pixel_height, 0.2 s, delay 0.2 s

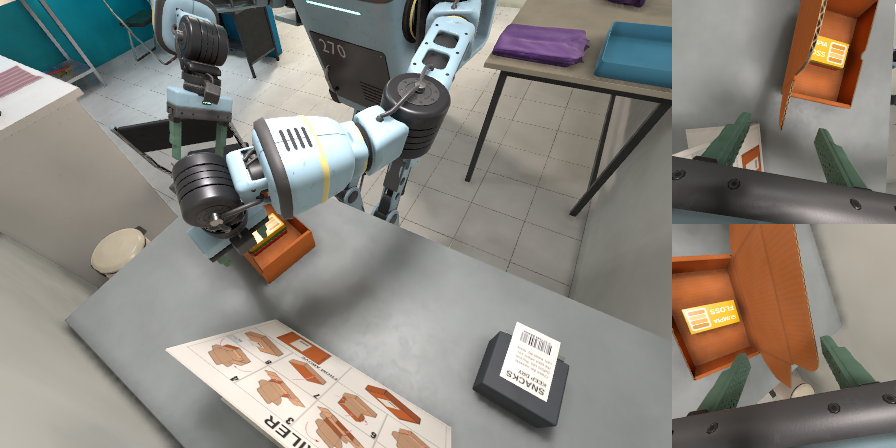R -336 392 502, -32 83 -46, -61 -55 -57, 80. L -224 456 301, -17 96 23, 74 -3 67, 72. Base. Camera 700, -9 80 59, 99 11 0

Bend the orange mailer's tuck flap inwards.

R197158299 L243246235500500500462 B500500500
